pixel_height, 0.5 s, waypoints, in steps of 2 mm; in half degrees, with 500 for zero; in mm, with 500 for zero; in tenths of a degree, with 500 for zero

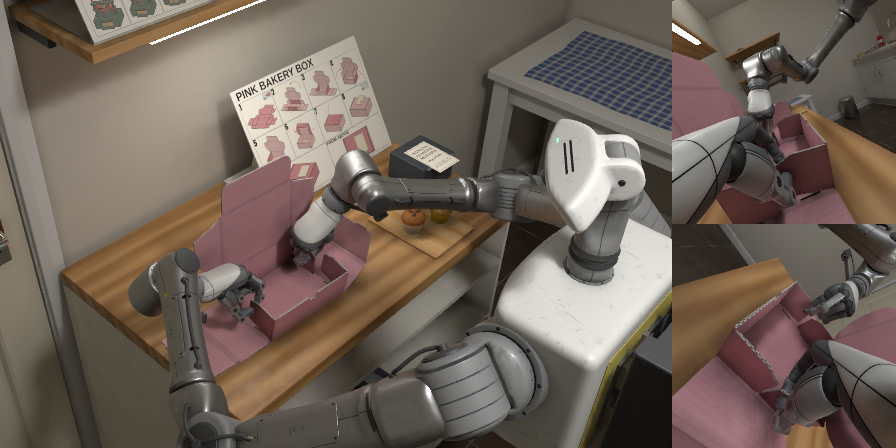R -22 1141 1311, -14 93 34, -72 14 -68, 0, tips 19 43 121, 20 57 123, 7 49 68, -11 47 60. L -126 1131 1141, 41 90 16, -59 39 -71, 0, tips 19 -44 122, 20 -61 124, 7 -48 68, -11 -47 60. Base. Camera 2040, 2 62 78, 100 -3 0

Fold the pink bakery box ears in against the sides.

R307255450500500500500t501506498i501494497m500500500r500499500 L249310449501499501501t501490496i501511495m500500500r500501500 B500500500
